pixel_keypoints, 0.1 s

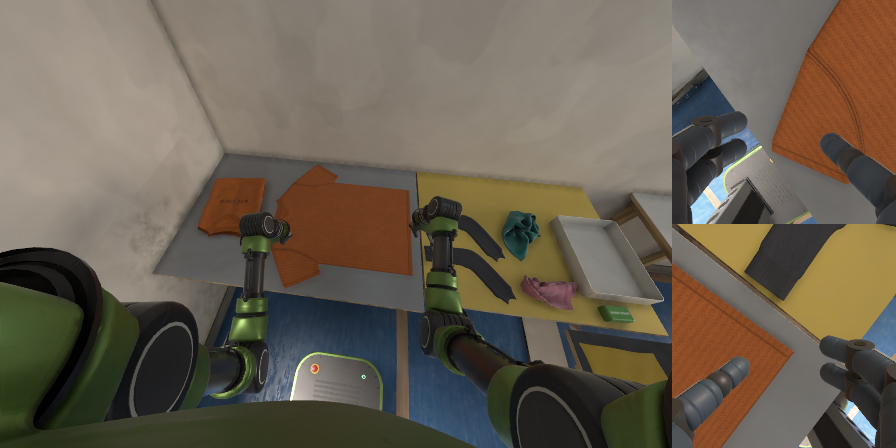R 338 61 915, 26 62 74, 57 53 -64, 53, tips 0 -35 145, 12 35 146, -12 35 146. L -228 84 885, -28 49 83, 75 -42 50, 56, tips 0 37 145, 12 -36 146, -12 -36 146. Base. Head 8 56. Camera 978, 0 -56 -83

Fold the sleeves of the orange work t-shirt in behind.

R588497479580518478589533493t500509498i500492499m500492499 L440515484447531483433547489t500495500i500505500m500505500 B500500500
